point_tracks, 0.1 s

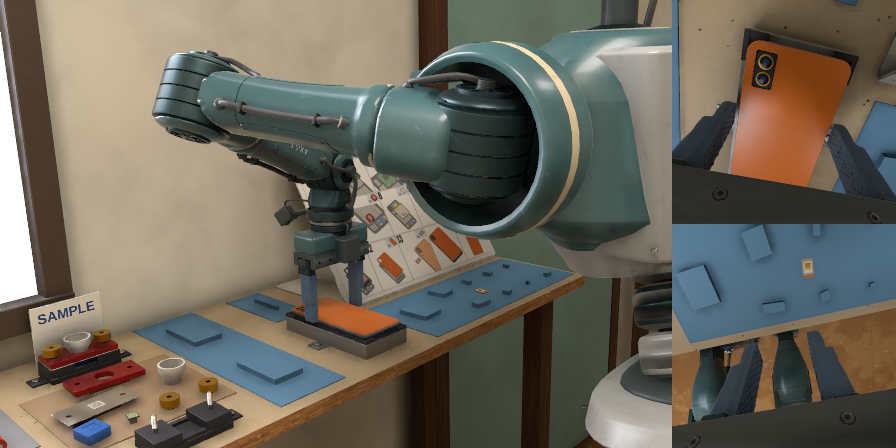R 244 -5 1165, 4 97 23, 72 -19 66, 40. L -3 123 1096, 4 97 23, 72 -19 66, 79. Base. Camera 415, -4 -97 -23
0: (486.7, 145.3, 1.137)
1: (475.3, 223.2, 1.145)
2: (497.1, 216.2, 1.185)
10: (329.9, 227.5, 1.068)
11: (356.2, 296.0, 1.129)
12: (308.5, 313.3, 1.063)
base: (0.000, 0.000, 0.000)

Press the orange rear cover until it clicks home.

10: (329.8, 226.2, 1.067)
11: (356.1, 294.8, 1.128)
12: (308.4, 312.0, 1.062)
